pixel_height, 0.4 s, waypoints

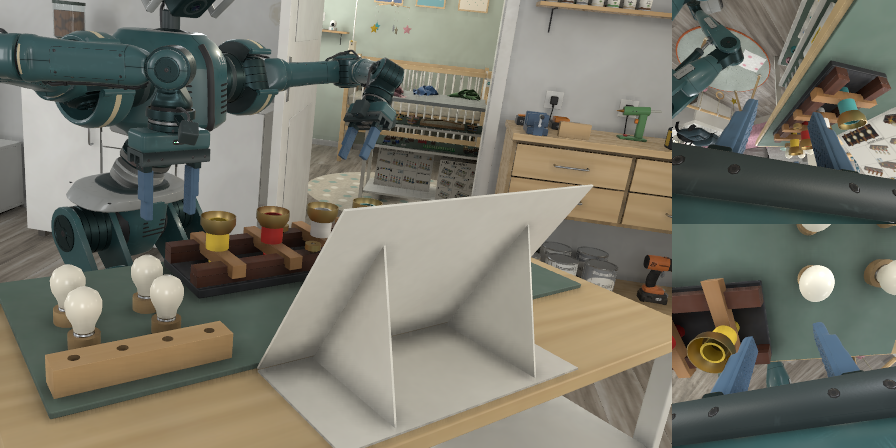R -226 295 940, 0 100 0, -73 0 -69, 61. L 68 276 1418, -30 82 -49, 67 -19 -72, 56. Base. Camera 444, 3 30 95, 100 -10 0

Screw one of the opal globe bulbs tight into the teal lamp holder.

R147237119499478500500 L338152178496440566500 B500500500
